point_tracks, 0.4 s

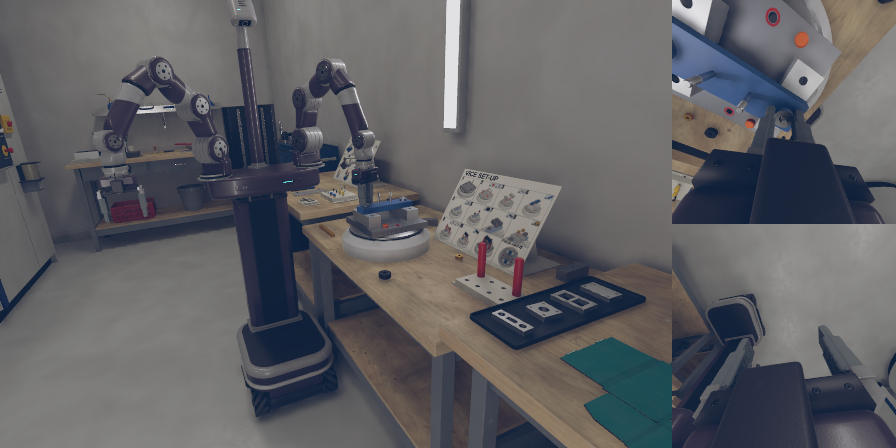R -650 -28 1161, 6 95 30, -93 17 -34, 94. L 112 -85 1390, 7 95 30, -71 26 -65, 26. Base. Camera 537, -6 -95 -30
0: (116.4, 175.7, 1.125)
1: (145.8, 211.0, 1.180)
2: (104.9, 216.9, 1.142)
10: (363.6, 167.9, 1.354)
11: (360.9, 201.4, 1.375)
12: (369.1, 198.7, 1.405)
base: (0.000, 0.000, 0.000)

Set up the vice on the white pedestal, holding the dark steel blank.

0: (116.5, 175.6, 1.125)
1: (145.9, 211.0, 1.180)
2: (105.0, 216.9, 1.142)
10: (363.8, 170.3, 1.357)
11: (362.0, 203.4, 1.381)
12: (368.4, 201.2, 1.405)
